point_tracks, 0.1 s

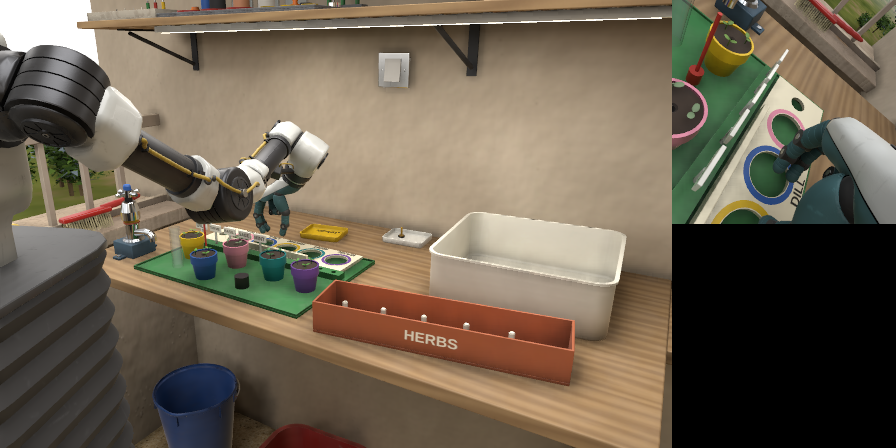R -152 12 1302, 1 95 31, -84 -16 51, 38, tips 15 20 124, 23 74 125, 6 74 125, -10 40 66, -21 39 60. Base. Camera 479, -1 -95 -31
0: (270.2, 179.8, 1.264)
1: (282.1, 229.9, 1.287)
2: (263.3, 225.9, 1.317)
3: (0.015, 0.020, 0.124)
4: (0.023, 0.074, 0.125)
5: (0.006, 0.074, 0.125)
6: (-0.010, 0.040, 0.066)
7: (-0.021, 0.039, 0.060)
base: (0.000, 0.000, 0.000)

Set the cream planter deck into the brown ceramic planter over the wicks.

0: (270.6, 185.0, 1.266)
1: (282.5, 234.8, 1.289)
2: (263.7, 230.8, 1.319)
3: (0.015, 0.019, 0.124)
6: (-0.010, 0.040, 0.067)
7: (-0.021, 0.039, 0.059)
base: (0.000, 0.000, 0.001)
